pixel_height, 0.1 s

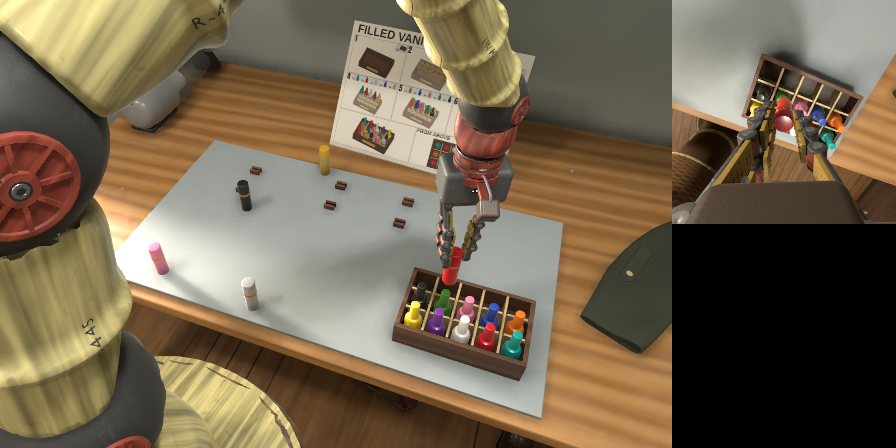R 182 625 544, -1 100 0, 100 1 6, 22. Base. Camera 820, -1 72 69, 100 1 0

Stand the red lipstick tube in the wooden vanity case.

R488251195500519499478 B500500500
